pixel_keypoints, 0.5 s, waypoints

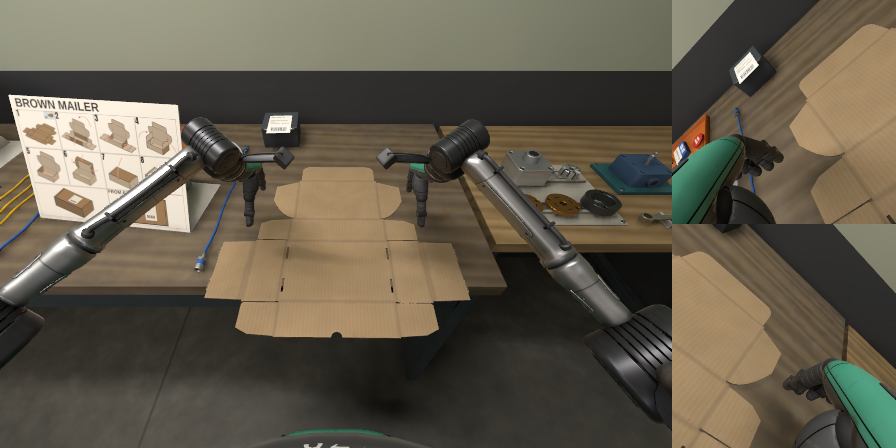R 176 -47 625, 6 71 70, 2 -71 71, 96, tips 15 -12 123, 21 102 126, 4 106 125, -13 107 122, -28 104 102. L -177 -48 624, -6 71 70, 0 70 -71, 96, tips 15 12 123, 21 -106 124, 4 -106 126, -13 -107 122, -28 -104 102. Base. Head 0 46. Camera 553, 0 -68 -74

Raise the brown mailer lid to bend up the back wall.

R535483415535565481523491443t500500500i500504498m500500500r500500500 L380391606417467619418416586t500500500i500500501m500500500 B500500500
